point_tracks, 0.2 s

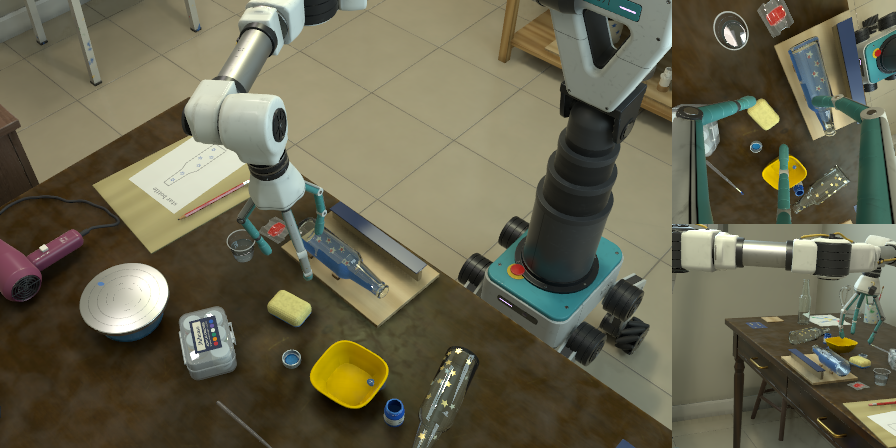R -64 44 1271, 16 63 76, 97 3 -23, 92, tips 0 -52 200, 45 26 199, -46 26 199. Camera 1087, -3 -67 -74
0: (281.1, 202.9, 1.180)
1: (264.5, 248.4, 1.284)
2: (329.1, 251.1, 1.258)
3: (0.000, -0.052, 0.200)
4: (0.045, 0.026, 0.199)
5: (-0.046, 0.026, 0.199)

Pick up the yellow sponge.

0: (277.8, 223.3, 1.184)
1: (257.9, 260.9, 1.292)
2: (316.2, 282.3, 1.253)
3: (0.000, -0.053, 0.199)
4: (0.045, 0.026, 0.200)
